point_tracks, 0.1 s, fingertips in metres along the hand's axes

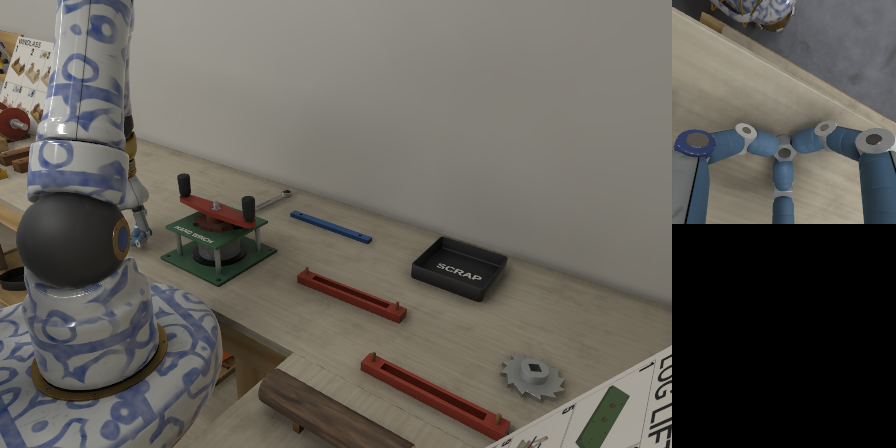R -416 39 1028, -4 89 45, -81 -29 51, 15, tips 0 -14 132, 15 8 133, -14 7 133. Base. Camera 517, 3 -89 -46
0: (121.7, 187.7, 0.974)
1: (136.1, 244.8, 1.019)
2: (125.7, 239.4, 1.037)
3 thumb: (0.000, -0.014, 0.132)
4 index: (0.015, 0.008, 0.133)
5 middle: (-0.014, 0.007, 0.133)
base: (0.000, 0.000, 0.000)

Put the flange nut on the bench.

0: (121.3, 187.1, 0.972)
1: (133.4, 243.2, 1.021)
2: (127.5, 240.0, 1.032)
3 thumb: (0.000, -0.013, 0.132)
4 index: (0.014, 0.008, 0.133)
5 middle: (-0.013, 0.007, 0.133)
